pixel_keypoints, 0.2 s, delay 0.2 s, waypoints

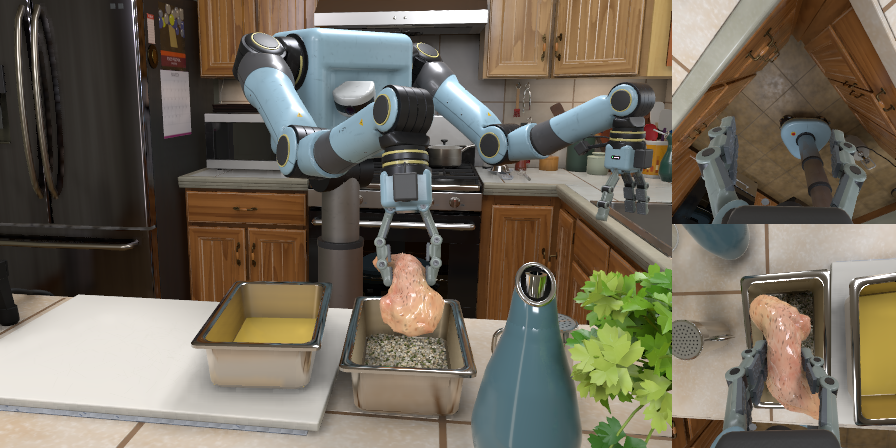R 99 75 833, 3 100 -7, -99 4 13, 42. L 568 -14 1239, 0 98 21, -81 12 -58, 104. Camera 386, 0 -98 -21

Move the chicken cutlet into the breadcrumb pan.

R568466504592597506550599505 L786398500
